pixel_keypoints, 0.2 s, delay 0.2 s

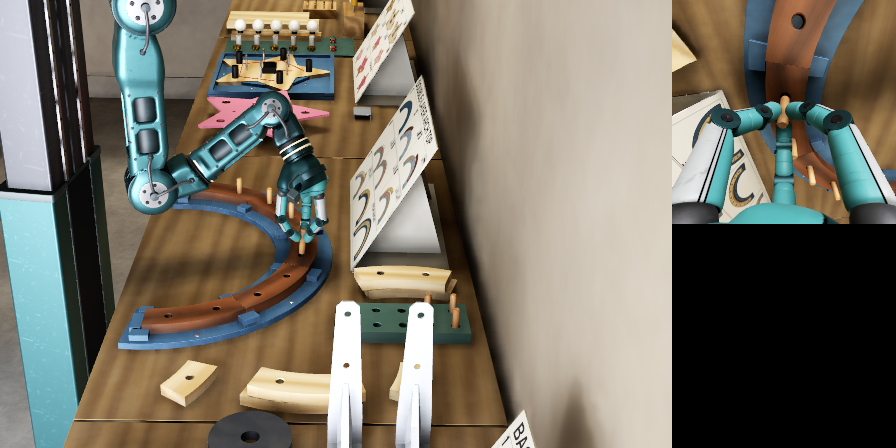R -63 17 1868, -2 89 45, -78 -30 55, 8, tips 0 -12 152, 9 5 152, -12 7 152. Base. Camera 1788, 2 -89 -45

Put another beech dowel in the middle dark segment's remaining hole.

R466435503470522504462518502t500504498i493496496m506496497 B500500500
